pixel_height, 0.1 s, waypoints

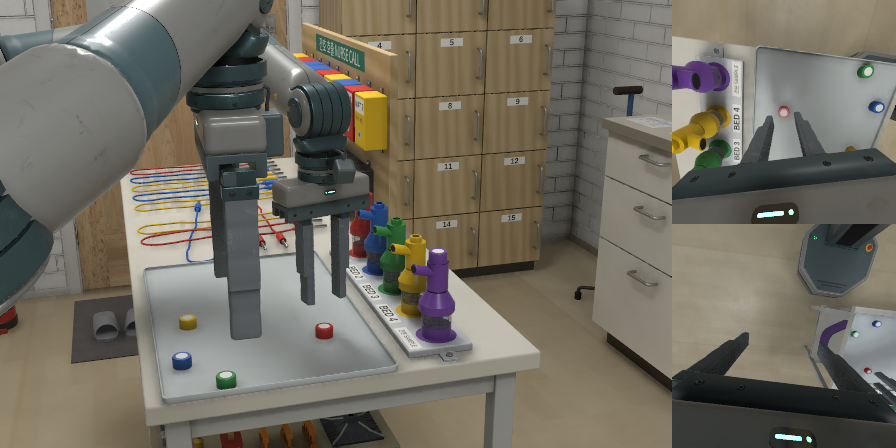R -92 289 693, 0 100 0, -23 0 97, 128. L -24 466 1114, 0 100 -1, -86 0 -50, 39. Base. Camera 540, 0 31 95, 100 1 0

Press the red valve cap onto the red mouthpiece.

R235290251500500500500 L322292071500499500500 B500500500
